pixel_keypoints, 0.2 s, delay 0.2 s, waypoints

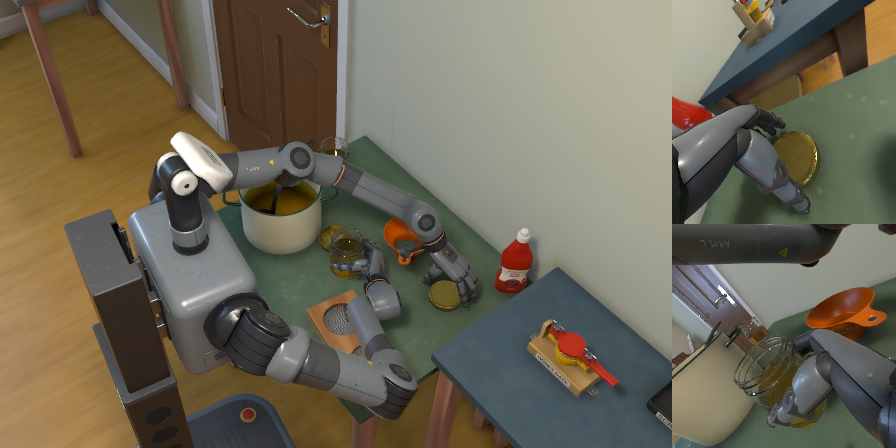R 31 76 2032, -76 -22 62, 62 -55 56, 83, tips 10 -2 123, 28 97 125, 6 99 125, -17 99 121. L 282 169 2002, -3 67 74, -85 -41 33, 96, tips 16 13 122, 29 -106 123, 6 -107 125, -18 -107 121. Base. Camera 1644, 1 -66 -75

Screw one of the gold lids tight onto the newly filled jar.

R547560500501556502521528498t509546497i498475502m500489500r500493501 L614557504589585504628616504t500500500i500500501m500500500r500500500 B500500500
